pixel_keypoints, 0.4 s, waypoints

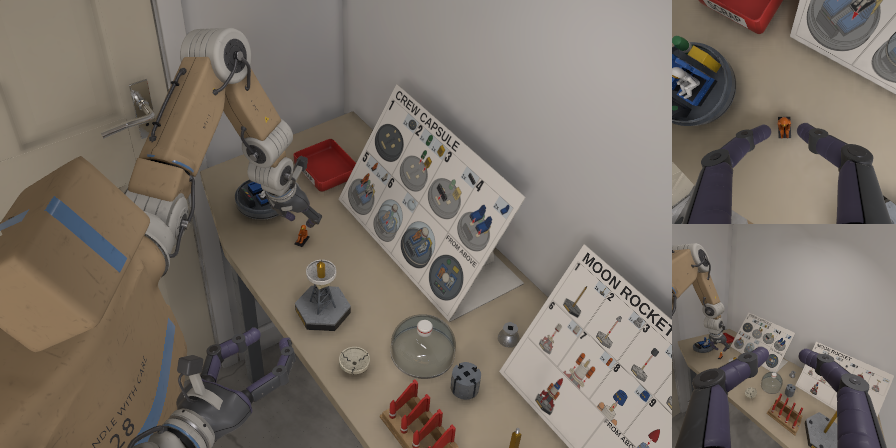R -87 150 1105, 50 -56 66, 85 18 -50, 32, tips 0 -25 146, 0 24 147. L -76 -10 1854, 20 39 90, 90 30 -33, 27, tips 0 22 146, 0 -22 147. Base. Camera 1362, -2 -71 -70

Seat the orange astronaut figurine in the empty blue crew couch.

R374775500413667501449683499t500500500i500501500 L452467516477507514455497516t500500500i500500500 B500500500
